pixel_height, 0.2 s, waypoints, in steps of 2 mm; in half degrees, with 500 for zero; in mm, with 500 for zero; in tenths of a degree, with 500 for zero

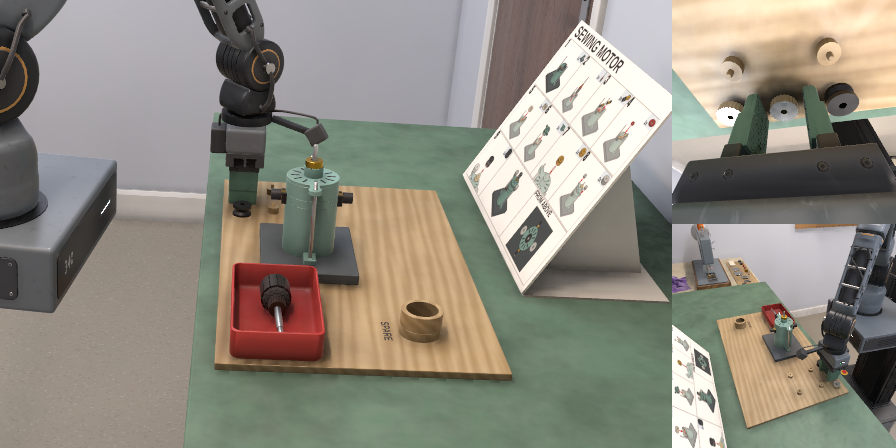R -84 584 1484, 0 100 0, 8 0 -100, 37. Base. Camera 1409, 3 39 92, 100 -8 0

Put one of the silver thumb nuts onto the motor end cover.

R241189412500500500480 B500500500
